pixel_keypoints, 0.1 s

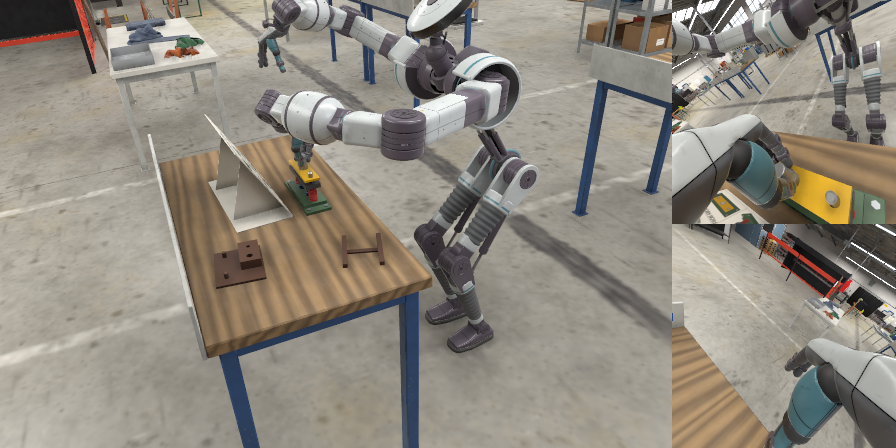R -255 -634 2164, 8 86 51, -64 -35 69, 119, tips 21 -14 152, 30 130 154, 6 130 155. L -114 -219 1821, 8 85 52, -37 51 -78, 15, tips 24 -41 153, 33 -76 155, 9 -76 154. Base. Camera 894, -8 -85 -52

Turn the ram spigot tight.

R432217500t500500500i500500500m500500500 L461352500464403504467400497t494474489i498514495m500510496 B500500500
